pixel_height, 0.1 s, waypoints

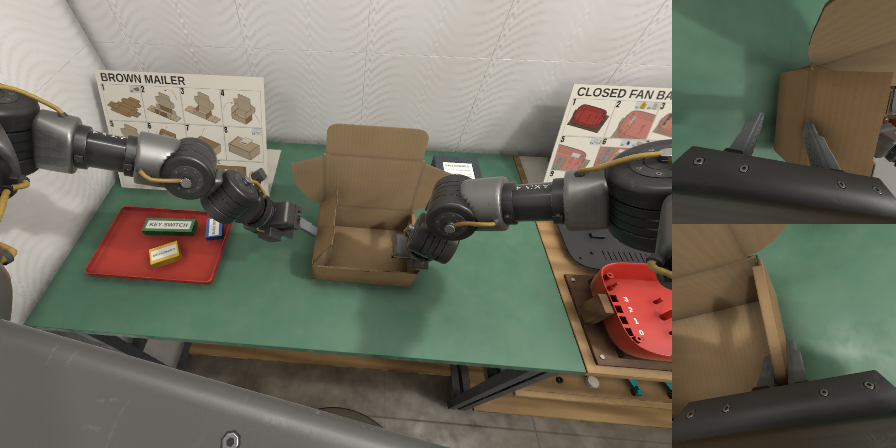R 176 666 397, 3 92 39, 100 0 -7, 9. L -79 605 416, 50 84 22, 86 -46 -21, 55. Base. Head 14 54. Camera 694, 0 81 59, 100 0 0

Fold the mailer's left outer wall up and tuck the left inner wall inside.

R408253024502501499497 L312232092501502495515 B500500501 E499497
